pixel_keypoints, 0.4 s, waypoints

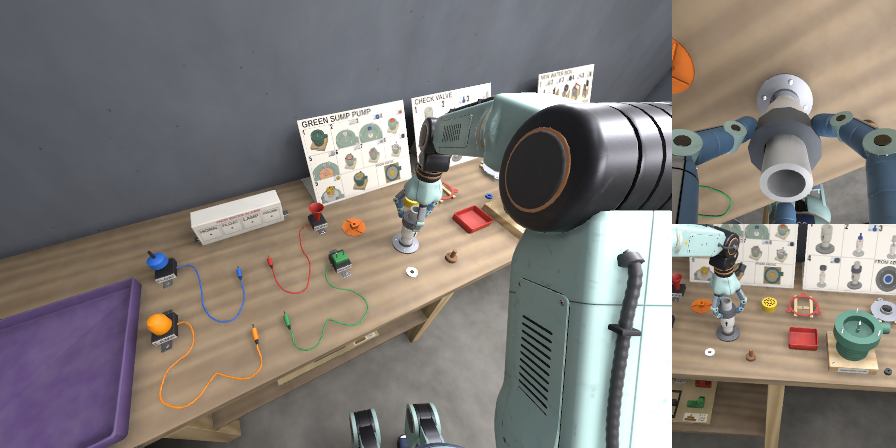R 222 -15 701, 0 68 73, 81 43 -40, 51, tips 0 -33 146, 31 16 146, -28 18 146. Camera 618, 0 -68 -73

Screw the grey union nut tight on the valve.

R587440501568482502583498500t500523491i472486487m524481487
